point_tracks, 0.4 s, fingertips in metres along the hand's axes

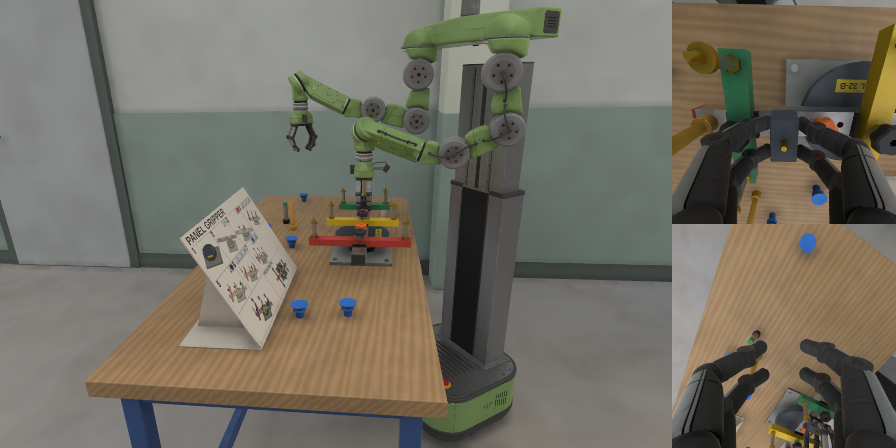R -138 -316 1738, 2 94 33, 91 -15 38, 36, tips 18 -26 146, 18 26 146, -18 26 147, -18 -26 147. L 101 -80 1520, 2 94 33, -11 33 -94, 24, tips 18 20 146, 18 -20 146, -18 -20 146, -18 20 146. Base. Camera 572, -2 -94 -33
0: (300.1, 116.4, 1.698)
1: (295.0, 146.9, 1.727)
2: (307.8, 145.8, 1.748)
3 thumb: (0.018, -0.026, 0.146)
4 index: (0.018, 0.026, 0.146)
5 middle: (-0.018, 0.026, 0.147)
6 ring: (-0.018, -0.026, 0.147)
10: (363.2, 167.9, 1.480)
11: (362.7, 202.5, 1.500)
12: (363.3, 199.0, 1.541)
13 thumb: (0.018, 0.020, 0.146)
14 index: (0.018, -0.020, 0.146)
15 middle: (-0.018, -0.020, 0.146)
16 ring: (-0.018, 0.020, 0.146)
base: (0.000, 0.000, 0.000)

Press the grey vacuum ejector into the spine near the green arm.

0: (300.2, 116.4, 1.698)
1: (295.1, 146.8, 1.727)
2: (307.9, 145.8, 1.749)
4 index: (0.018, 0.026, 0.147)
10: (363.3, 170.8, 1.484)
11: (362.9, 204.6, 1.510)
12: (363.3, 202.3, 1.537)
13 thumb: (0.018, -0.001, 0.137)
14 index: (0.018, 0.010, 0.132)
15 middle: (-0.018, 0.010, 0.132)
16 ring: (-0.018, -0.010, 0.132)
